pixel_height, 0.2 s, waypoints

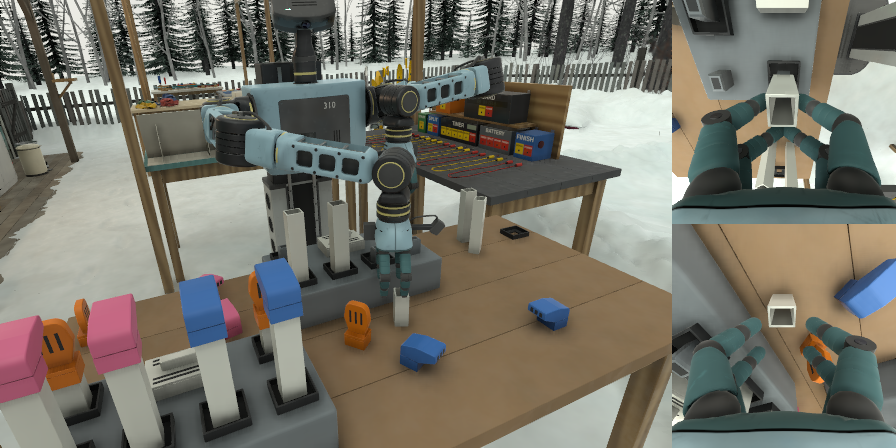R 90 408 650, 0 100 0, -2 0 -100, 45, tips 19 -31 131, 19 30 131, -19 30 131, -19 -30 131. L 133 324 895, 0 100 -1, -39 1 92, 21, tips 19 17 131, 19 -20 131, -19 -6 127, -19 5 127. Base. Camera 505, -2 40 92, 100 4 0

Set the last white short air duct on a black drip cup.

R391280097500500500499i500500500m500500500r500500500 L396196179500500500485t500486495i500523491m500508496r500492496 B500500500
